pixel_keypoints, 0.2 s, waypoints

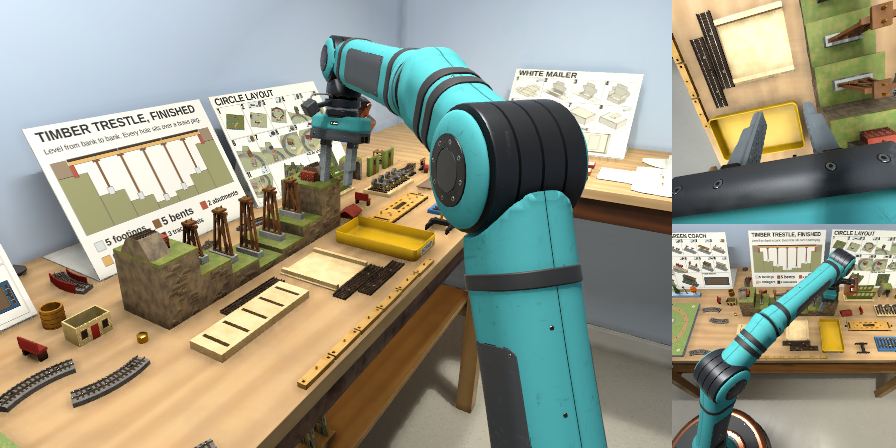R 1 -93 998, -8 97 23, -85 -19 50, 43. Base. Camera 445, -1 -92 -38

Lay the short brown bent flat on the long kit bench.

R481317529487410523462403522 B500500500
